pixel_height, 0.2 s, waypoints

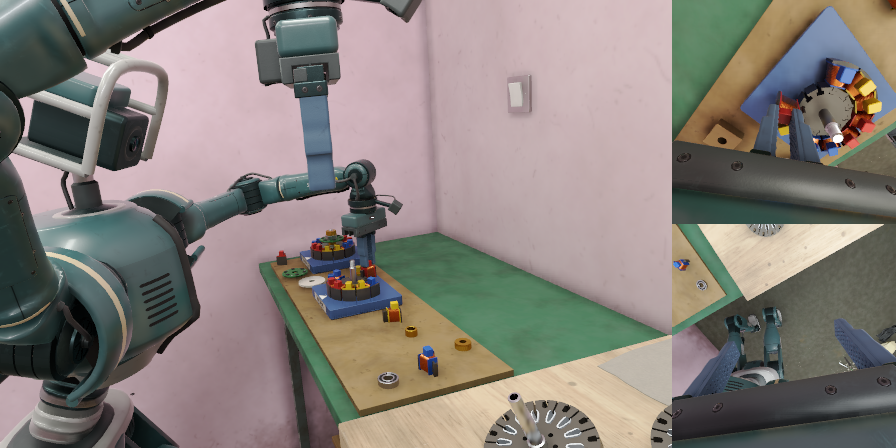R -19 55 469, 0 100 0, 3 0 -100, 110. L 40 371 1168, 0 100 0, -69 0 -72, 14. Base. Camera 465, -2 23 97, 100 10 0

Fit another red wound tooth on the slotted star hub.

R320166410 L367261090500500500486 B500500500
